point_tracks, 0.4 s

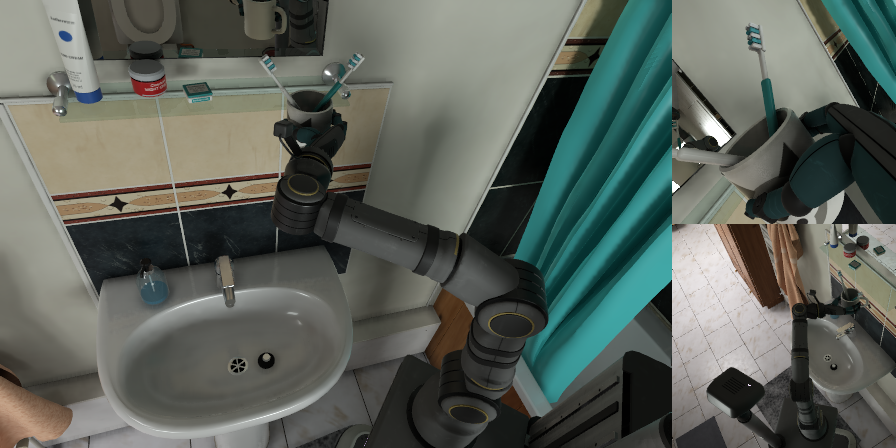R -46 -175 716, -48 -58 65, 88 -28 39, 64, tips 12 2 104, 17 78 105, 3 79 105. Camera 1833, 13 -68 -72
0: (342.7, 152.3, 0.638)
1: (283.8, 123.0, 0.700)
2: (329.3, 113.5, 0.733)
3: (0.012, 0.002, 0.104)
4: (0.017, 0.078, 0.105)
5: (0.003, 0.079, 0.105)

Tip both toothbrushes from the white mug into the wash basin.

0: (329.1, 223.4, 0.645)
1: (275.6, 192.9, 0.716)
2: (312.6, 180.1, 0.741)
3: (0.015, 0.033, 0.101)
4: (0.017, 0.058, 0.105)
5: (0.003, 0.067, 0.104)
